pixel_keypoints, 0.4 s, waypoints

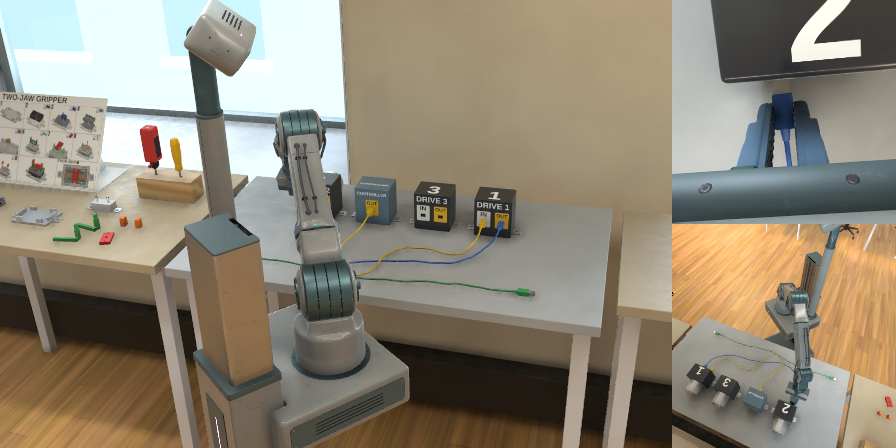R -88 -54 2308, 15 69 70, 94 11 -31, 15. Base. Camera 1917, -5 -89 -46

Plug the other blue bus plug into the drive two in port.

R461421504466467503473468505 B500500500
